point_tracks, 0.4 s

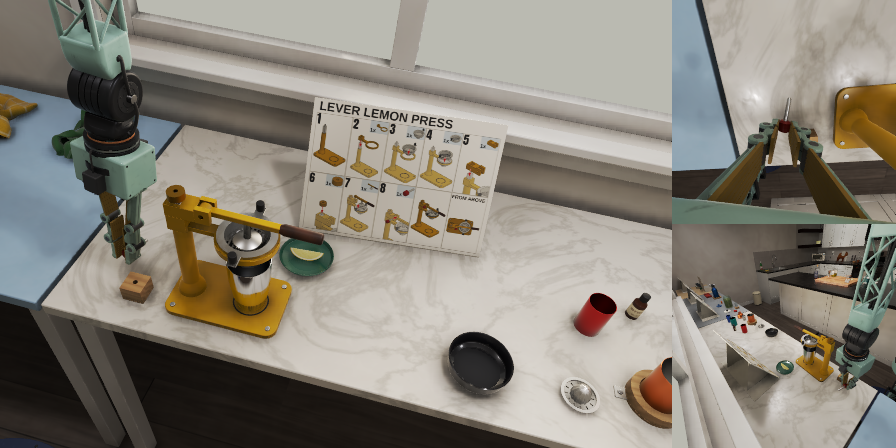R -423 49 1051, -15 79 60, 89 37 -26, 20. Base. Camera 879, 8 -70 -71
0: (118.8, 198.8, 0.979)
1: (117.1, 243.6, 1.056)
2: (132.8, 251.0, 1.046)
base: (0.000, 0.000, 0.000)

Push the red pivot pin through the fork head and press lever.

0: (101.2, 164.8, 0.901)
1: (110.4, 213.9, 0.985)
2: (119.0, 217.8, 0.980)
